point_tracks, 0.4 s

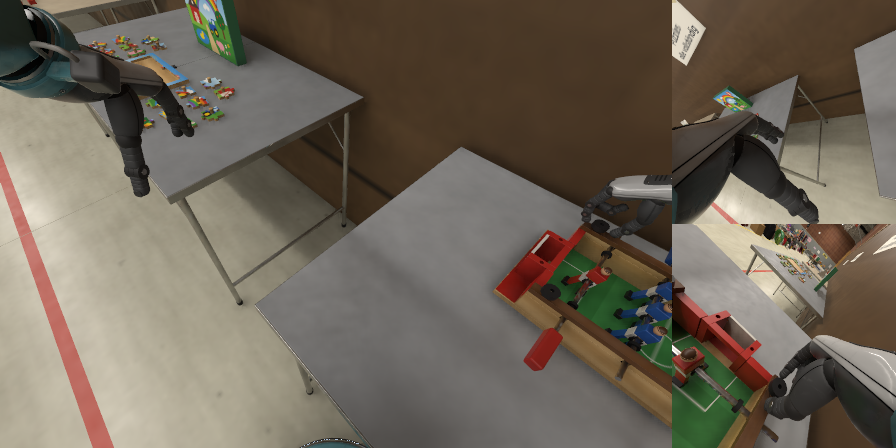R 519 0 588, 0 63 77, -69 -56 46, 21, tips 15 22 125, 15 72 125, 6 43 74. L -214 -87 376, 0 65 76, -8 76 -65, 96, tips 15 12 123, 21 -106 124, 4 -106 125. Base. Camera 554, 0 -63 -77
0: (651.3, 176.6, 0.495)
1: (613.2, 229.0, 0.578)
2: (590.1, 217.2, 0.597)
3: (0.015, 0.022, 0.125)
4: (0.015, 0.072, 0.125)
5: (0.006, 0.043, 0.074)
10: (108.3, 47.9, 0.285)
11: (139.6, 184.5, 0.338)
12: (182.2, 127.5, 0.413)
13: (0.015, 0.012, 0.123)
14: (0.021, -0.106, 0.124)
15: (0.004, -0.106, 0.125)
base: (0.000, 0.000, 0.000)

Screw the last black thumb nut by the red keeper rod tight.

0: (651.3, 176.6, 0.495)
1: (609.3, 226.9, 0.581)
2: (593.8, 219.0, 0.594)
3: (0.015, 0.032, 0.125)
4: (0.015, 0.063, 0.125)
5: (0.006, 0.044, 0.074)
10: (108.1, 47.9, 0.285)
11: (139.5, 184.5, 0.338)
12: (182.1, 127.6, 0.413)
